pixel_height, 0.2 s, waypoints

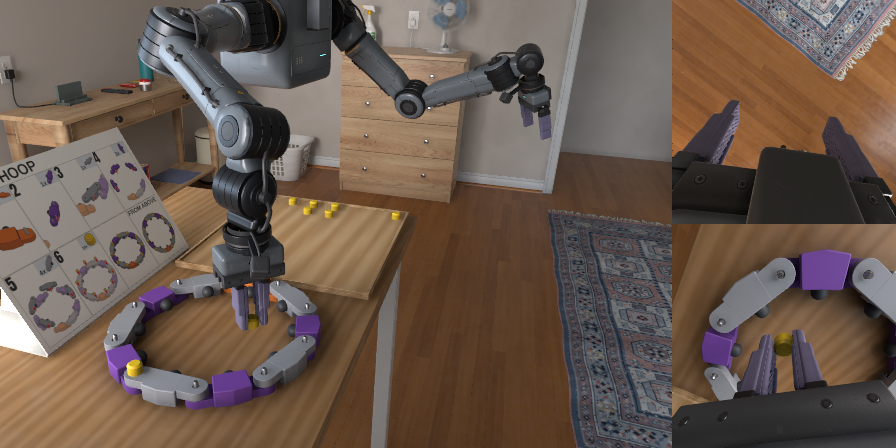R -119 475 727, 0 100 1, -87 1 -49, 21. L 589 378 1591, 31 94 16, 18 11 -98, 94. Base. Camera 561, 1 40 92, 100 -2 0

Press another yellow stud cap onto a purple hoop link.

R224334083499483501479 L536127184 B500500500
